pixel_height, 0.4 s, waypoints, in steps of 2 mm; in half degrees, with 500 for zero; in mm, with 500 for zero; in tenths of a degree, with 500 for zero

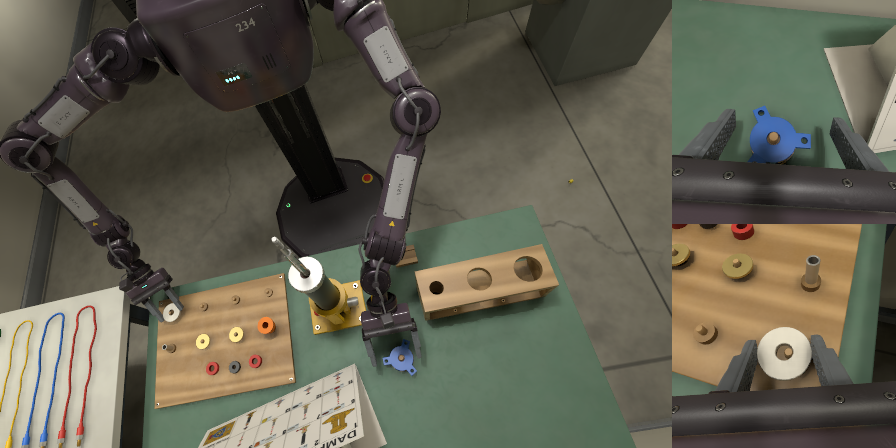R -710 1012 223, 37 67 -64, -87 1 -49, 53. L -64 977 86, 13 64 -76, -99 1 -16, 96. Base. Camera 1745, -19 89 40, 98 21 0

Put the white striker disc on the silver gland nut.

R165309378499500500490 L395355384 B500500500
